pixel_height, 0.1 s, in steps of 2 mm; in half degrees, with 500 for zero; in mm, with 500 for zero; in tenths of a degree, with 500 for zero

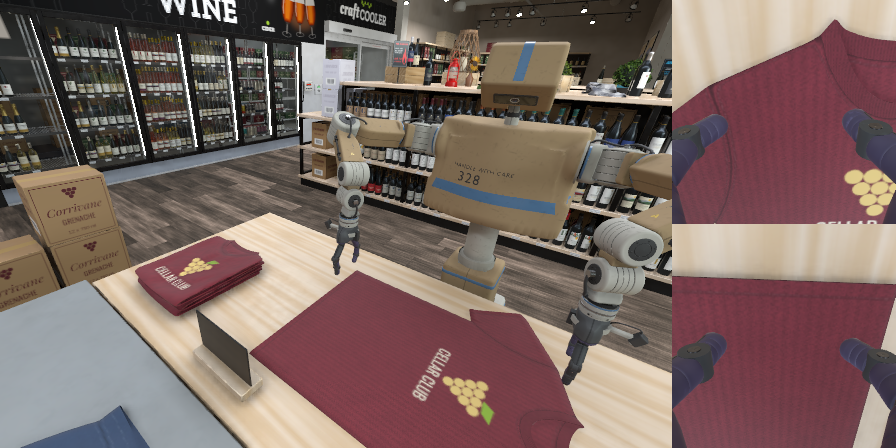R 51 570 873, 0 100 0, 62 0 79, 76, tips 0 -47 146, 0 46 147. L 535 567 493, 0 100 0, -62 0 -79, 77, tips 0 47 146, 0 -46 146. Base. Camera 1469, 1 44 90, 100 -3 0

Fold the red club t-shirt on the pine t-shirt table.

R345269438500500500500t500500500i500500500 L564369439500500500500i500500500 B500500500
